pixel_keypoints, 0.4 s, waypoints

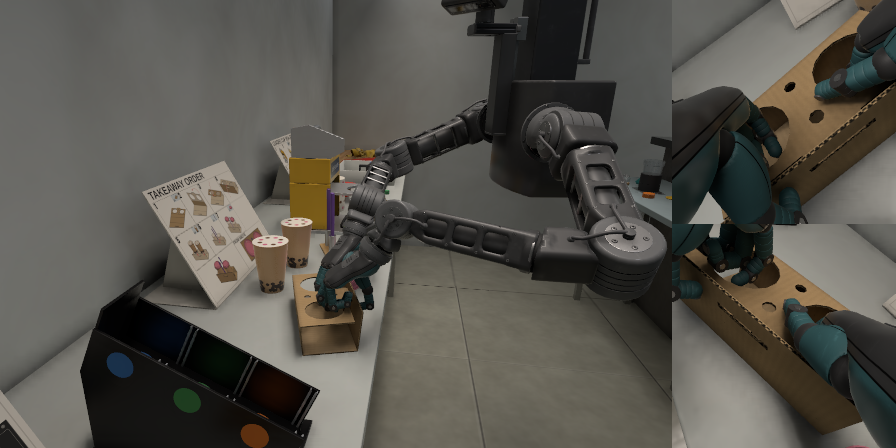R 27 164 1023, 19 97 12, -86 23 -45, 0, tips 54 105 72, 21 103 125, 0 87 123, -13 104 123. L 19 179 899, 5 95 30, 100 -5 0, 21, tips 17 -20 106, 17 -67 108, 6 -43 74, -10 -40 66. Camera 1246, 0 -95 -30

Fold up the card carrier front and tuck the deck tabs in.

R500537505516609506509613506t501499501i500501500m499501499r499496499 L509550499520633499503634499t499500500i500508500m500500500r500500500
